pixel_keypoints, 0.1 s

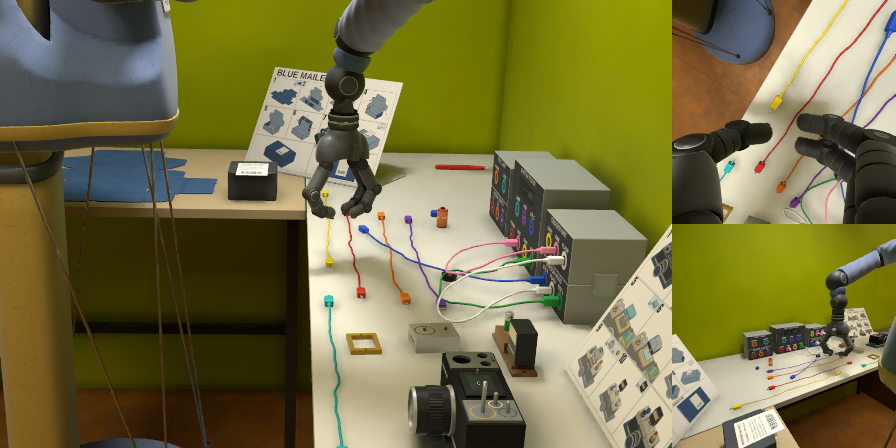R 8 -16 1782, -3 96 29, 84 -13 52, 26, tips 0 -25 159, 15 23 160, -15 24 160. Base. Camera 640, 3 -95 -31

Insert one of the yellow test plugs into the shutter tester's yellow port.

R496411508485499511504495507t500500500i500500500m500500500 B500500500
